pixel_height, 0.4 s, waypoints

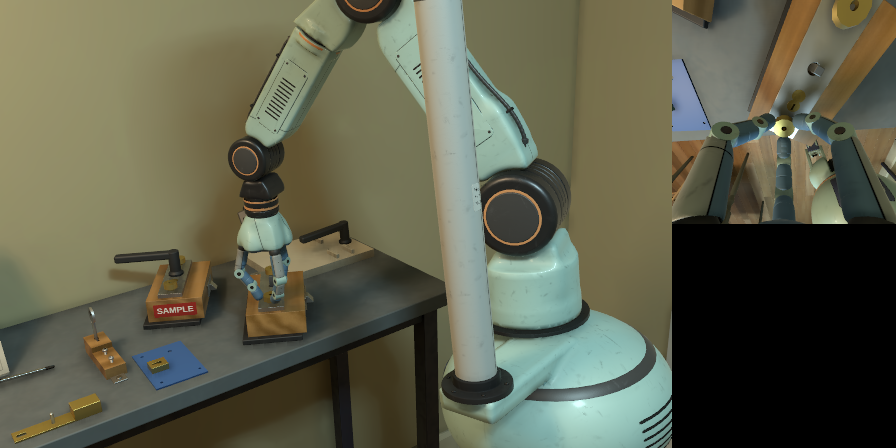R -153 568 1207, 0 100 0, 100 0 -2, 24, tips 0 -20 148, 17 10 147, -17 10 146. Base. Camera 654, -2 35 94, 100 6 0

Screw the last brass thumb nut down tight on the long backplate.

R269290086500402500507t500496499i503502499m498502500 B500500500
